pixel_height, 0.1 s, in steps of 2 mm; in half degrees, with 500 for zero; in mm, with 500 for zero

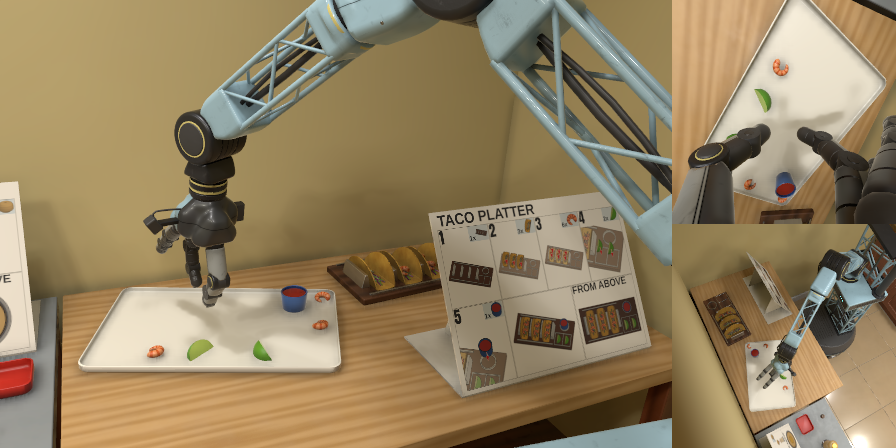R -215 483 917, -11 99 10, -55 -15 82, 35, tips 0 -30 176, 30 124 157, 0 28 178, -30 124 157. Camera 1461, 1 37 93, 100 -4 0

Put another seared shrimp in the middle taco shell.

R168297483491498490499t500500500i500500500m500500500r500499501
